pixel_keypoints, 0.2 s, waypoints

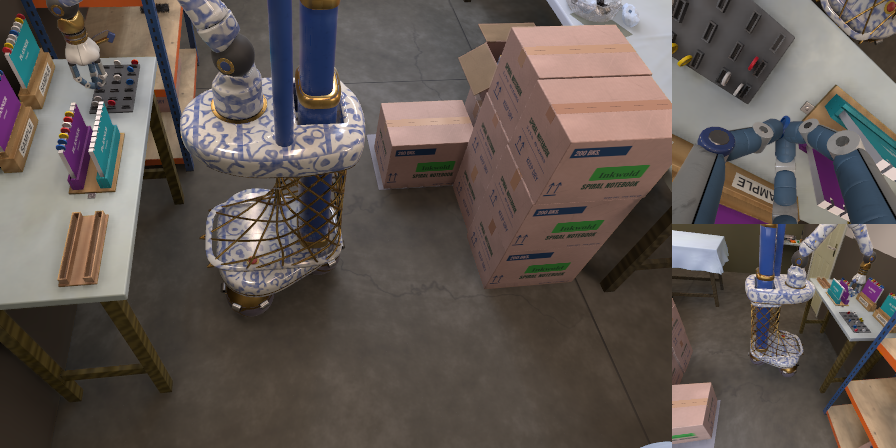R -702 -410 1506, -5 59 81, 24 79 -56, 0, tips 0 -9 145, 5 5 145, -5 5 145. Base. Camera 1915, 6 -59 -80

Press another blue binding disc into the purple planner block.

R233241466249285476248306460t500528478i467479466m534479465 B500500500
